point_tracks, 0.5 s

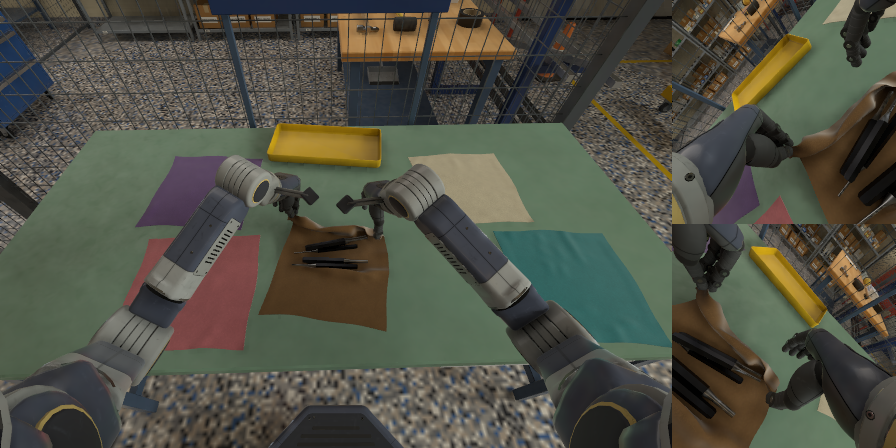R 84 -11 689, 0 60 80, -19 -79 59, 73, tips 16 5 124, 21 92 126, 4 94 125, -13 96 122, -28 96 107. L -105 -31 715, 0 60 80, -26 78 -58, 0, tips 14 -41 125, 21 -51 126, 3 -49 125, -13 -47 122, -28 -49 110. Base. Head 0 52. Camera 1453, 0 -61 -79
0: (377.4, 181.3, 0.593)
1: (376.7, 234.6, 0.662)
2: (366.2, 203.4, 0.717)
3: (0.016, 0.005, 0.124)
4: (0.021, 0.092, 0.126)
5: (0.004, 0.094, 0.125)
6: (-0.013, 0.096, 0.122)
7: (-0.028, 0.096, 0.107)
10: (284.2, 173.5, 0.618)
11: (289.8, 213.3, 0.709)
12: (292.7, 207.0, 0.720)
13: (0.014, -0.041, 0.125)
14: (0.021, -0.051, 0.126)
15: (0.003, -0.049, 0.125)
16: (-0.013, -0.047, 0.122)
17: (-0.028, -0.049, 0.110)
base: (0.000, 0.000, 0.000)
head: (-0.001, 0.909)

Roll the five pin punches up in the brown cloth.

0: (369.7, 181.0, 0.595)
1: (368.6, 227.0, 0.675)
2: (360.9, 209.8, 0.706)
3: (0.015, 0.024, 0.124)
4: (0.021, 0.071, 0.125)
5: (0.004, 0.070, 0.125)
6: (-0.013, 0.073, 0.122)
7: (-0.028, 0.075, 0.109)
10: (284.2, 173.3, 0.618)
11: (289.8, 213.2, 0.709)
12: (292.7, 206.9, 0.720)
13: (0.019, -0.073, 0.108)
14: (0.019, -0.032, 0.117)
15: (0.005, -0.042, 0.121)
